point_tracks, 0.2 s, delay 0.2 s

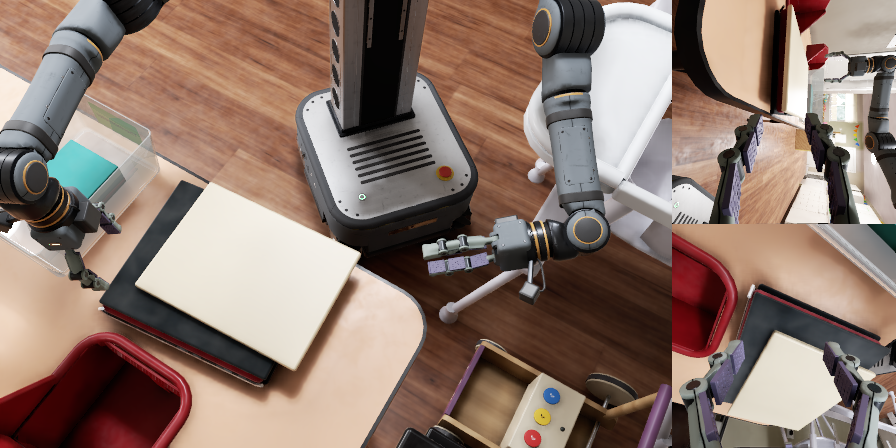R -354 49 953, 18 47 86, 3 -88 48, 84. L 163 57 998, -96 19 20, -27 -51 -82, 46. Camera 994, 0 -47 -88
0: (60.9, 217.6, 0.850)
1: (97.7, 286.5, 0.928)
2: (111.7, 225.1, 0.978)
10: (511.7, 244.9, 0.973)
11: (432.9, 248.6, 0.970)
12: (438.6, 267.6, 1.025)

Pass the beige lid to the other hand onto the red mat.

0: (57.1, 214.3, 0.842)
1: (94.6, 283.9, 0.921)
2: (109.0, 222.2, 0.971)
10: (516.1, 245.4, 0.969)
11: (437.0, 249.3, 0.966)
12: (442.5, 268.7, 1.020)
